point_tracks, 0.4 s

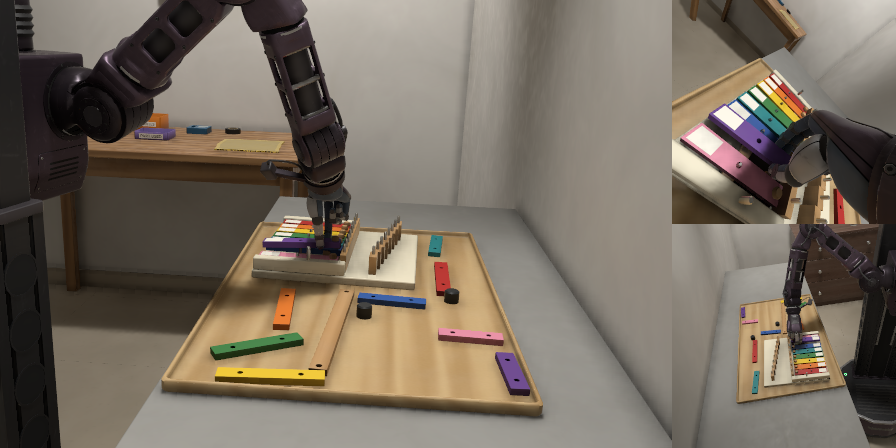R -24 25 1165, 0 97 26, 13 -26 96, 19, tips 12 24 104, 20 55 105, 5 55 105, -8 33 51, -18 35 43. Base. Camera 401, 4 -96 -27
0: (319.6, 166.1, 1.134)
1: (318.5, 241.5, 1.147)
2: (322.0, 234.9, 1.184)
3: (0.012, 0.024, 0.104)
4: (0.020, 0.055, 0.105)
5: (0.005, 0.055, 0.105)
6: (-0.008, 0.033, 0.051)
7: (-0.018, 0.035, 0.043)
base: (0.000, 0.000, 0.000)

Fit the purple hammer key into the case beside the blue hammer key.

0: (320.4, 170.9, 1.135)
1: (319.1, 244.7, 1.155)
2: (321.3, 240.6, 1.178)
3: (0.013, 0.034, 0.101)
4: (0.019, 0.049, 0.103)
5: (0.005, 0.051, 0.103)
